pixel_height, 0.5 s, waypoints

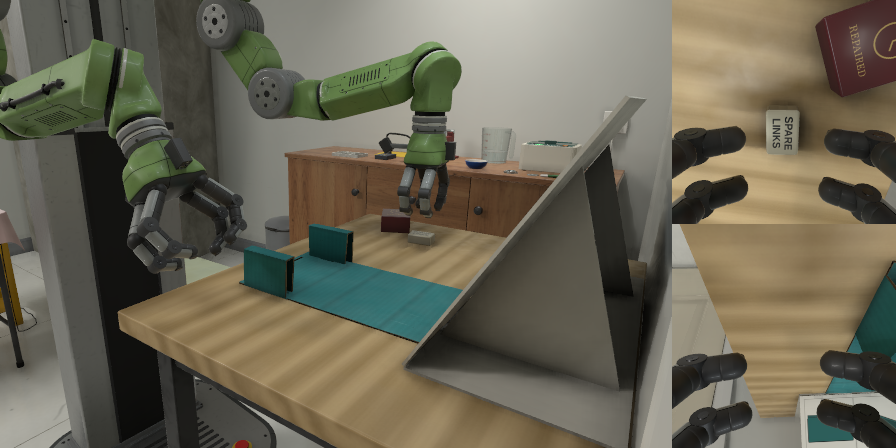R -153 186 502, 49 82 -30, 56 -3 83, 45, tips 18 -30 130, 18 30 131, -18 30 131, -18 -30 130. L 164 206 799, 0 100 0, 47 0 88, 48, tips 18 32 130, 18 -32 131, -18 -32 131, -18 32 131. Base. Camera 262, 0 27 96, 100 -1 0

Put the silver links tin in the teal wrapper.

R207257076500500500499t500500500i500500500m500500500r500499500 L420241000500498500499t500500500i500499500m500499500r500500500 B500500500
